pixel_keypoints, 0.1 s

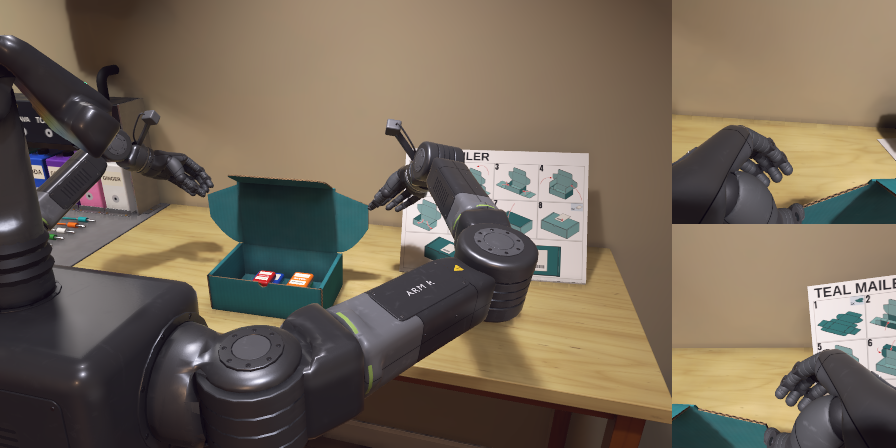R 88 -49 1092, -63 54 56, 41 -37 83, 31, tips 15 24 124, 21 70 125, 4 70 125, -12 70 121, -27 72 110. L -301 -82 1186, 72 66 23, -8 40 -91, 31, tips 15 -24 124, 21 -70 125, 4 -70 125, -13 -71 122, -27 -72 109. Base. Camera 608, -2 -92 -40

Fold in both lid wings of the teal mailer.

R575417502531473506540462501t500501500i500499500m500499500r500497500l500497500 L331395497370455501375444496t500499500i500501500m500501500r500504500l500504500 B500500500
